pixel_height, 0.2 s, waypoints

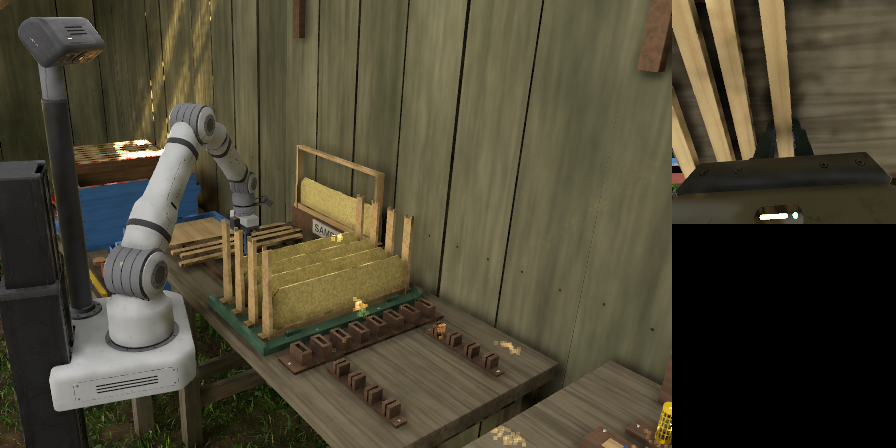R -273 726 1720, 0 100 0, 62 0 -79, 22. Base. Camera 748, 1 34 94, 100 -3 0

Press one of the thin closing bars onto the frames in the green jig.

R244237058500500500479 B500500500
